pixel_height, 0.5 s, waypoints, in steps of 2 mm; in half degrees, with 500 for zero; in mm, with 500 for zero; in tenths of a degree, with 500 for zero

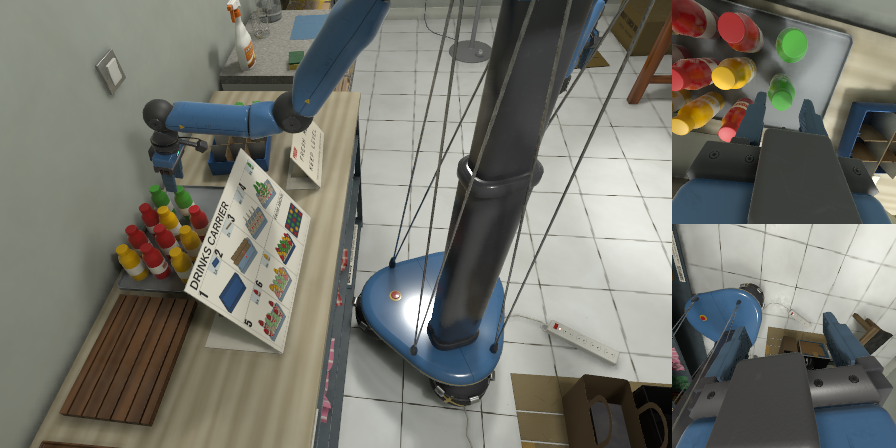R 685 787 1272, 0 100 0, 97 0 25, 94. L -509 808 869, -20 98 2, 9 0 100, 44. Base. Camera 1761, -5 76 65, 100 7 0

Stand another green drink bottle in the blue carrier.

R567068487 L176186465500500500500 B500500500
